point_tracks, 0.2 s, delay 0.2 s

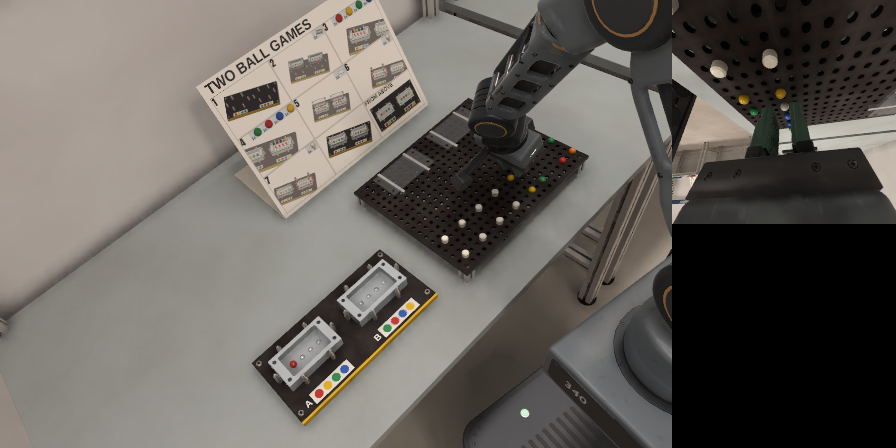R 321 -111 915, 45 32 84, -66 -51 55, 17. Base. Camera 751, -19 -59 -78
0: (502.9, 129.3, 0.815)
1: (523.8, 165.7, 0.905)
2: (505.9, 156.3, 0.926)
base: (0.000, 0.000, 0.000)

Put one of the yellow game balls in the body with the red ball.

0: (502.1, 133.1, 0.821)
1: (522.9, 168.7, 0.911)
2: (505.2, 159.3, 0.932)
